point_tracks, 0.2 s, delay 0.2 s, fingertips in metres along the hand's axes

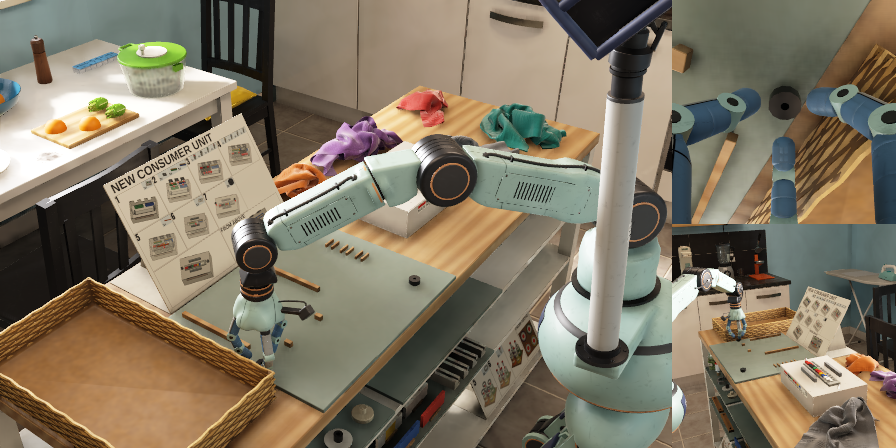R -141 247 1514, 0 84 55, -64 42 -65, 37, tips 0 -27 146, 23 13 146, -23 13 146. Base. Camera 1074, 0 -84 -54
0: (257.3, 304.0, 1.449)
1: (271.1, 345.7, 1.533)
2: (250.0, 361.6, 1.496)
3 thumb: (0.000, -0.027, 0.146)
4 index: (0.023, 0.013, 0.146)
5 middle: (-0.023, 0.013, 0.146)
base: (0.000, 0.000, 0.000)

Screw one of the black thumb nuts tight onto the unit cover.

0: (257.9, 311.4, 1.458)
1: (269.0, 354.5, 1.537)
2: (253.3, 366.5, 1.509)
3 thumb: (0.000, -0.019, 0.146)
4 index: (0.016, 0.010, 0.146)
5 middle: (-0.016, 0.010, 0.146)
